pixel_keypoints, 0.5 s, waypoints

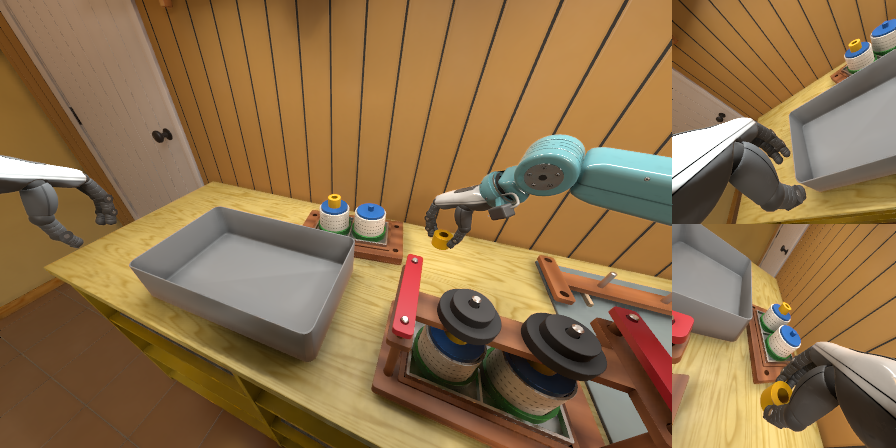R 236 27 500, 0 81 58, -52 -50 69, 31, tips 16 23 125, 21 69 126, 4 69 125. L -410 7 374, 0 81 59, 1 59 -81, 44, tips 15 -18 124, 21 -77 125, 4 -77 125. Base. Head -8 36. Camera 479, 0 -81 -59

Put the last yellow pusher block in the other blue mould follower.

R621444500611523510598511489t500508499i500495499m500496499 L198400502236525495272488506t500500500i500500500m500500500 B506515544
